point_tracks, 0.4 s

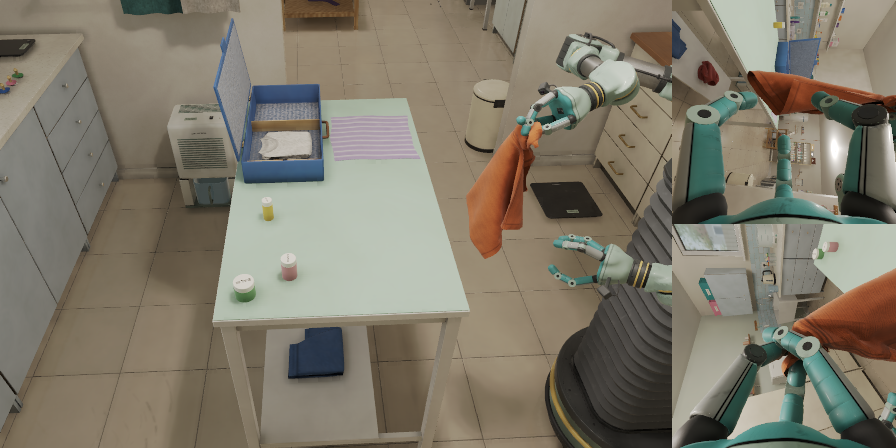R 405 -207 1160, -90 43 -9, 39 88 26, 21, tips 0 11 140, 1 -19 141, 25 7 133. L 518 63 1246, -84 -27 47, -35 -40 -85, 69, tips 0 43 147, 37 -21 147, -36 -21 147. Base. Camera 1855, -1 -75 -66
0: (570.7, 104.3, 1.171)
1: (519.9, 118.2, 1.155)
2: (525.6, 135.8, 1.165)
3: (0.000, 0.011, 0.140)
4: (0.001, -0.019, 0.141)
5: (0.025, 0.007, 0.133)
10: (615.0, 266.6, 1.189)
11: (559.0, 243.3, 1.208)
12: (558.8, 256.9, 1.283)
13: (0.000, 0.043, 0.147)
14: (0.037, -0.021, 0.147)
15: (-0.036, -0.021, 0.147)
base: (0.000, 0.000, 0.000)

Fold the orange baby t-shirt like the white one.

0: (567.5, 94.0, 1.140)
1: (512.2, 104.7, 1.133)
2: (517.5, 123.6, 1.143)
3: (0.000, 0.015, 0.137)
4: (-0.019, -0.011, 0.131)
5: (0.018, -0.010, 0.132)
10: (605.2, 247.4, 1.203)
11: (549.6, 228.8, 1.212)
12: (547.9, 242.4, 1.290)
13: (0.000, 0.043, 0.146)
15: (-0.038, -0.022, 0.146)
